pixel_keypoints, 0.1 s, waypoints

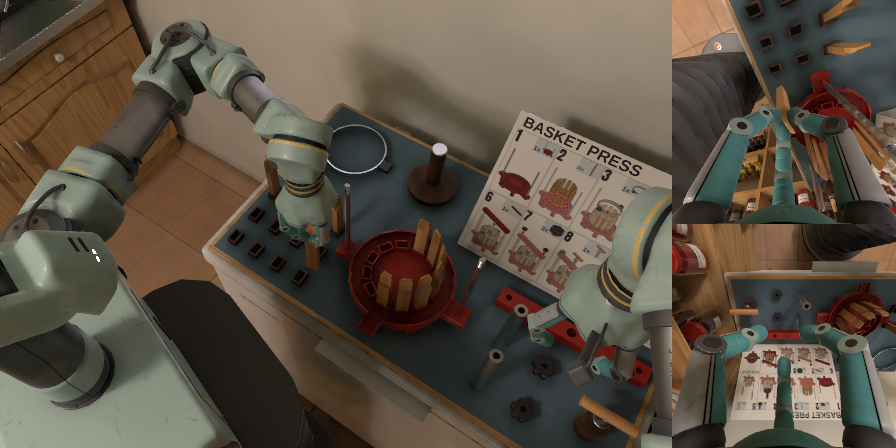R 285 138 643, 3 53 85, -43 -76 49, 44, tips 0 -30 146, 26 15 146, -26 15 147. L -43 17 913, 2 52 85, 40 -79 47, 5, tips 0 13 148, 8 -5 148, -7 -5 147. Base. Camera 990, -3 -52 -85

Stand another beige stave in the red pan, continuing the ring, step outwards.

R776609500752705500718636500t500501499i500501500m500500499 L520477464525531465515540472t500490495i498509497m504510496 B500500500
